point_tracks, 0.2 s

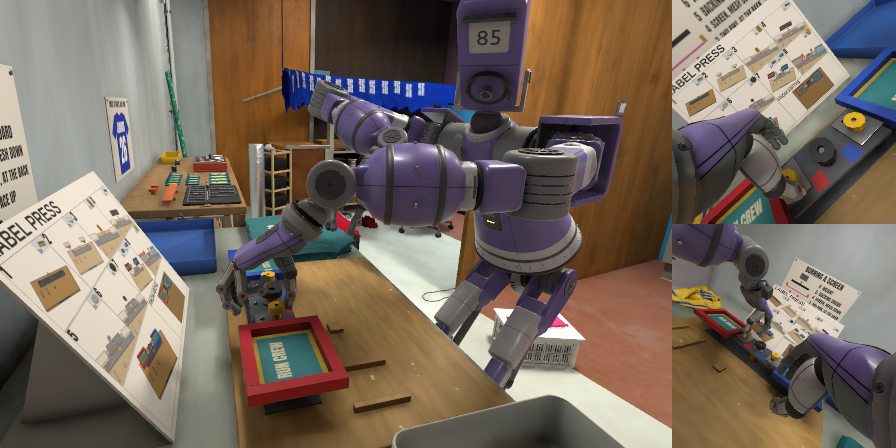R 12 4 797, -22 98 3, -80 -16 -57, 36, tips 15 21 124, 24 72 126, 6 72 126, -10 40 66. L -117 125 601, -4 96 28, 99 0 11, 63, tips 21 -6 124, 23 -84 125, 6 -84 125, -10 -40 66. Base. Camera 390, 3 -96 -29
0: (353.3, 168.4, 0.793)
1: (351.2, 227.1, 0.813)
2: (329.9, 222.8, 0.781)
3: (0.015, 0.021, 0.124)
4: (0.024, 0.072, 0.126)
5: (0.006, 0.072, 0.126)
6: (-0.010, 0.040, 0.066)
10: (258.9, 229.7, 0.567)
11: (287.0, 302.2, 0.606)
12: (233.3, 303.2, 0.596)
13: (0.021, -0.006, 0.124)
14: (0.023, -0.084, 0.125)
15: (0.006, -0.084, 0.125)
16: (-0.010, -0.040, 0.066)
base: (0.000, 0.000, 0.000)

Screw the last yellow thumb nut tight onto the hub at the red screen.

0: (353.2, 168.3, 0.793)
1: (351.2, 226.9, 0.813)
2: (329.7, 222.6, 0.781)
6: (-0.010, 0.040, 0.065)
10: (259.9, 231.5, 0.563)
11: (288.1, 304.3, 0.602)
12: (234.4, 305.4, 0.592)
13: (0.015, -0.008, 0.124)
14: (0.023, -0.085, 0.125)
